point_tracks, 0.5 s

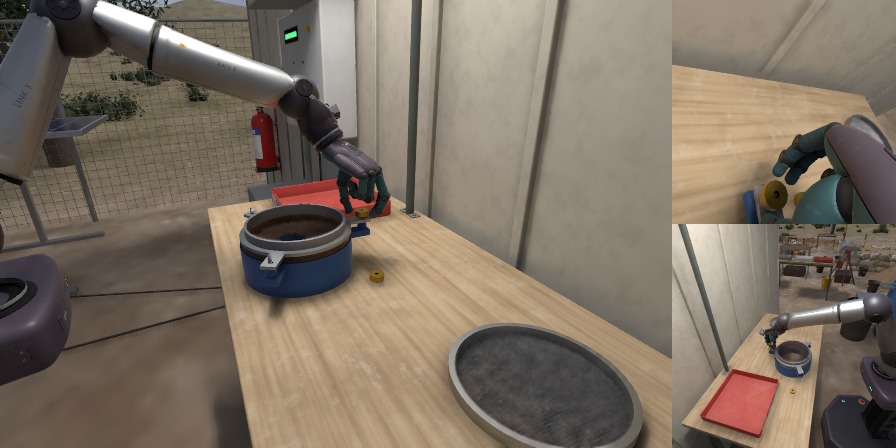R 49 -31 737, 3 92 39, 93 11 -34, 35, tips 15 22 124, 23 71 125, 6 72 125, -10 41 66, -22 39 59. Base. Camera 1162, -4 -92 -39
0: (360.2, 145.7, 0.690)
1: (347.1, 205.8, 0.747)
2: (373.9, 208.7, 0.728)
3: (0.015, 0.022, 0.124)
4: (0.023, 0.071, 0.125)
5: (0.006, 0.072, 0.125)
6: (-0.010, 0.041, 0.066)
7: (-0.022, 0.039, 0.059)
base: (0.000, 0.000, 0.000)

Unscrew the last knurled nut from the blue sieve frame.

0: (359.2, 145.8, 0.693)
1: (359.5, 202.6, 0.764)
2: (361.9, 212.3, 0.714)
3: (0.014, 0.022, 0.124)
5: (0.006, 0.072, 0.126)
7: (-0.021, 0.039, 0.059)
